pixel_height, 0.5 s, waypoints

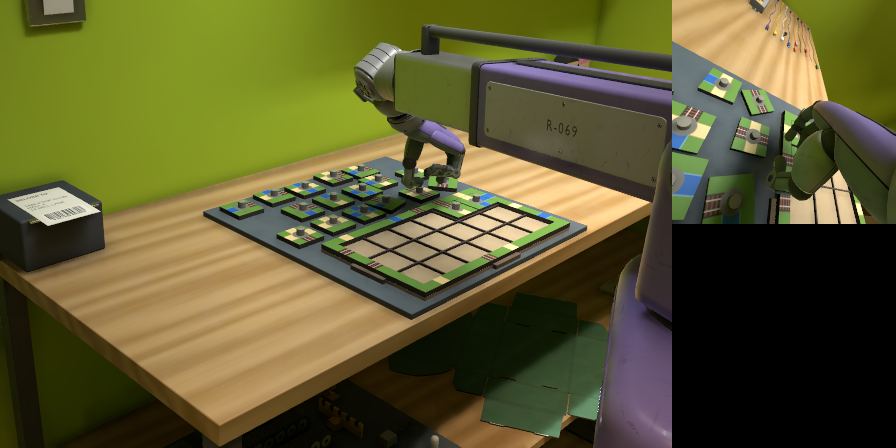R 172 476 1261, 0 100 0, 90 0 44, 9, tips 18 28 104, 18 68 105, 6 35 85, -9 31 77, -18 32 68. Camera 517, 2 40 92, 100 -4 0

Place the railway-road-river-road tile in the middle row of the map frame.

R378174028501526500501t500500500i500500500m501501502r500500501l500501502
